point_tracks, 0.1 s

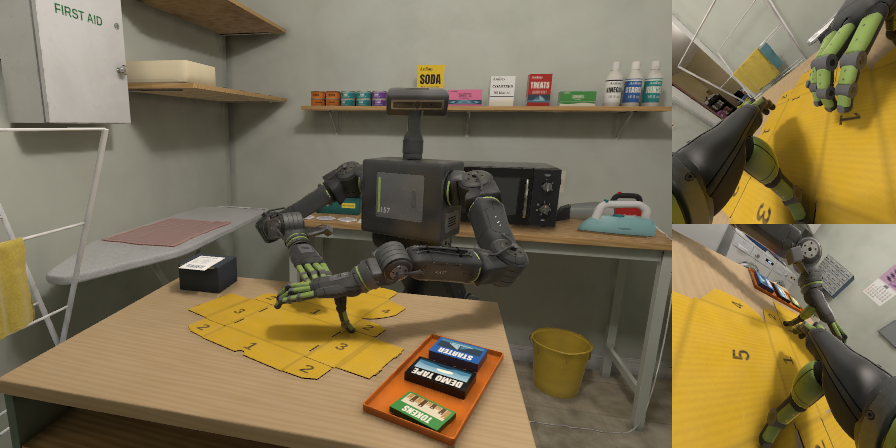R -48 180 1146, 12 99 -8, 40 -12 -91, 96, tips 14 -36 106, 21 130 107, 4 130 108, -13 131 104, -30 123 86. L -49 211 984, -37 91 21, 93 37 3, 96, tips 13 38 106, 21 -130 107, 4 -130 108, -13 -131 105, -31 -125 83. Base. Camera 445, 1 -98 -21
0: (310.9, 247.0, 1.156)
1: (308.3, 293.5, 1.198)
2: (324.8, 294.5, 1.093)
3: (0.014, -0.036, 0.106)
4: (0.021, 0.130, 0.107)
5: (0.004, 0.130, 0.108)
6: (-0.013, 0.131, 0.104)
7: (-0.030, 0.123, 0.086)
10: (332.8, 271.3, 0.959)
11: (337.0, 329.7, 0.986)
12: (287.6, 310.2, 0.982)
13: (0.013, 0.038, 0.106)
14: (0.021, -0.130, 0.107)
15: (0.004, -0.130, 0.108)
16: (-0.013, -0.131, 0.105)
17: (-0.031, -0.125, 0.083)
base: (0.000, 0.000, 0.000)

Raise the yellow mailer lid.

0: (316.7, 247.3, 1.182)
1: (314.9, 293.2, 1.223)
2: (331.1, 293.2, 1.118)
3: (0.020, -0.035, 0.107)
7: (-0.031, 0.125, 0.083)
10: (337.6, 272.0, 0.983)
11: (342.2, 328.7, 1.010)
12: (294.2, 309.2, 1.012)
13: (0.019, 0.039, 0.105)
15: (0.004, -0.131, 0.108)
17: (-0.031, -0.125, 0.084)
